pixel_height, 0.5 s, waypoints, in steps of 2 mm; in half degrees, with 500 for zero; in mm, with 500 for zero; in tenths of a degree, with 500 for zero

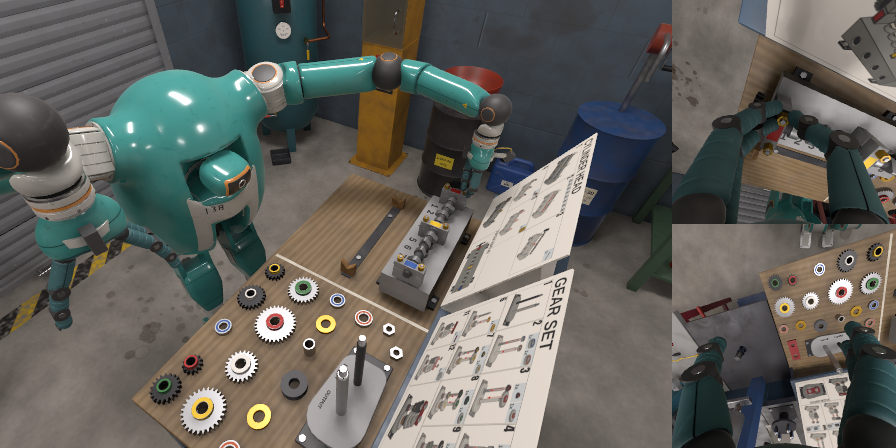R -291 423 315, 0 100 0, 69 0 72, 126, tips 0 -75 146, 12 74 147, -12 74 147. L 368 654 812, -1 100 -1, -19 -1 -98, 7, tips 0 13 146, 12 -9 147, -12 -13 147. Base. Camera 1629, 1 70 72, 100 -1 0

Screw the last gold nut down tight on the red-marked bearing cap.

R119284603 L468189487500500500493t500490496i500508497m500509497 B500500500
